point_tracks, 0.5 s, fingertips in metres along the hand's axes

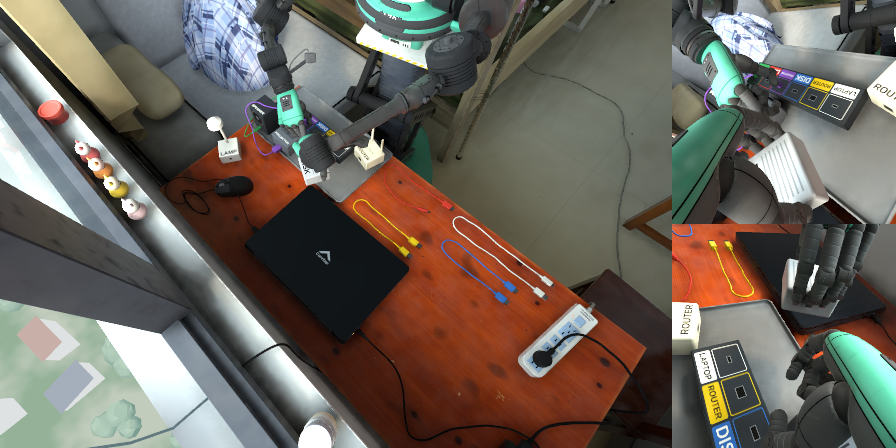R -76 -275 1011, 40 37 83, 1 91 -41, 20, tips 17 23 106, 17 71 108, 6 44 75, -10 41 66, -21 39 59. L -45 -158 903, 4 41 91, 28 87 -41, 69, tips 16 -9 125, 21 -93 125, 4 -94 125, -12 -94 121, -28 -89 109. Base. Camera 878, -3 -41 -91
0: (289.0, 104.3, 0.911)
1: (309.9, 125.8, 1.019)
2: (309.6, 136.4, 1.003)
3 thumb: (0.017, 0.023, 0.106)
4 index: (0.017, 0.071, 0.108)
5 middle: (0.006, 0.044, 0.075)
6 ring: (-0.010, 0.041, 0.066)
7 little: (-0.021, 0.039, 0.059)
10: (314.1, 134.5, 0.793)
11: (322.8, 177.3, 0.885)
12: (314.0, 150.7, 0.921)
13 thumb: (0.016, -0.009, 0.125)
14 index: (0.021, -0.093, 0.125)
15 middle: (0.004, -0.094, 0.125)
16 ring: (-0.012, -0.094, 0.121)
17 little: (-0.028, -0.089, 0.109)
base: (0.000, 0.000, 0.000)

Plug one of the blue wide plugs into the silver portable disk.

0: (289.0, 104.2, 0.911)
1: (309.9, 125.8, 1.019)
2: (309.6, 136.3, 1.003)
10: (314.6, 133.9, 0.793)
11: (322.1, 174.7, 0.887)
12: (314.8, 152.5, 0.917)
13 thumb: (0.021, -0.069, 0.101)
14 index: (0.020, -0.057, 0.121)
15 middle: (0.004, -0.074, 0.123)
16 ring: (-0.012, -0.084, 0.122)
base: (0.013, 0.045, 0.002)
